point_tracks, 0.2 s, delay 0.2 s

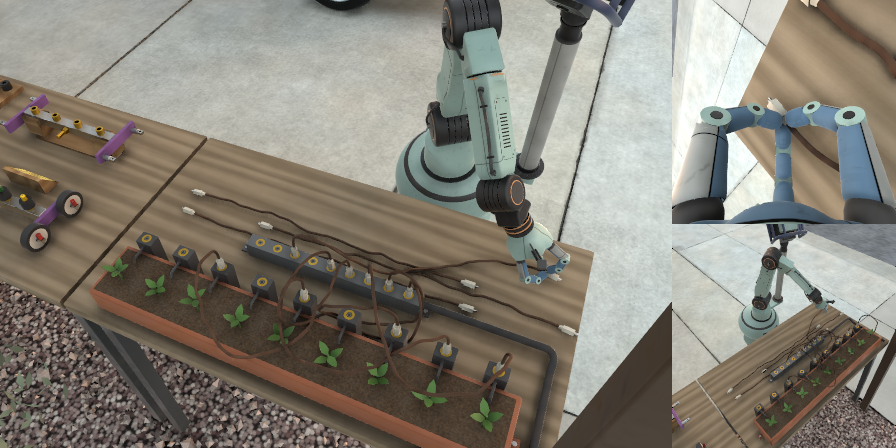R 469 109 1216, 56 68 48, -74 15 66, 6, tips 0 -11 130, 10 5 132, -10 4 132. Base. Camera 1908, -3 -64 -77
0: (525.1, 236.3, 1.159)
1: (552.1, 271.8, 1.208)
2: (540.6, 272.8, 1.225)
3: (0.000, -0.011, 0.130)
4: (0.010, 0.005, 0.132)
5: (-0.010, 0.004, 0.132)
base: (0.000, 0.000, 0.000)

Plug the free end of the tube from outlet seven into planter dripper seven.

0: (518.7, 220.5, 1.114)
1: (540.6, 255.9, 1.178)
2: (531.1, 257.1, 1.189)
3: (0.000, -0.008, 0.129)
4: (0.003, 0.002, 0.127)
5: (-0.002, 0.001, 0.127)
